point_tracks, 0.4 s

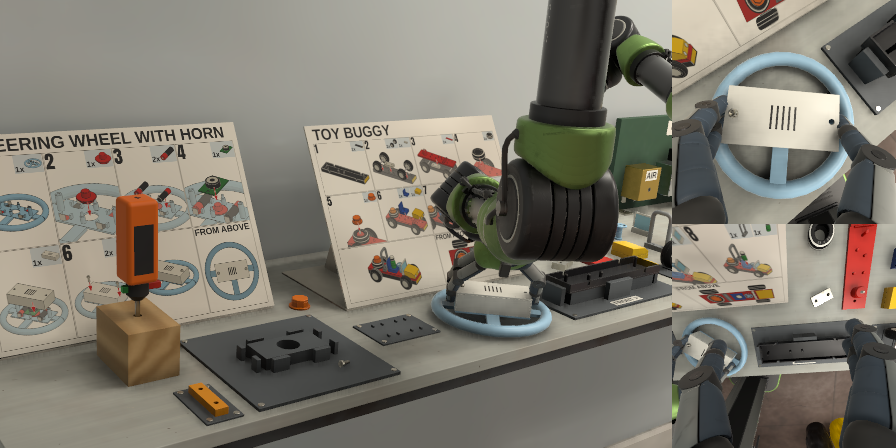R 383 -88 1553, -15 91 39, 81 -11 58, 126, tips 0 -75 146, 12 74 147, -12 74 147. L 247 108 1411, -1 62 78, 99 10 -7, 110, tips 0 63 146, 12 -64 147, -12 -64 147. Base. Camera 524, 7 -96 -28
0: (575.2, 105.2, 1.506)
1: (528.2, 175.3, 1.510)
2: (584.6, 168.6, 1.595)
3: (0.000, -0.075, 0.146)
4: (0.012, 0.074, 0.147)
5: (-0.012, 0.074, 0.147)
10: (504.6, 245.9, 1.317)
11: (534.4, 296.4, 1.407)
12: (451.1, 287.7, 1.416)
13: (0.000, 0.063, 0.146)
14: (0.012, -0.064, 0.147)
15: (-0.012, -0.064, 0.147)
base: (0.000, 0.000, 0.000)

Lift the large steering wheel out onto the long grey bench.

0: (575.4, 105.2, 1.506)
1: (528.3, 175.3, 1.510)
2: (584.7, 168.6, 1.595)
10: (504.5, 247.9, 1.318)
11: (531.2, 297.9, 1.408)
12: (454.0, 289.8, 1.416)
13: (0.000, 0.061, 0.146)
14: (0.012, -0.063, 0.147)
15: (-0.012, -0.063, 0.147)
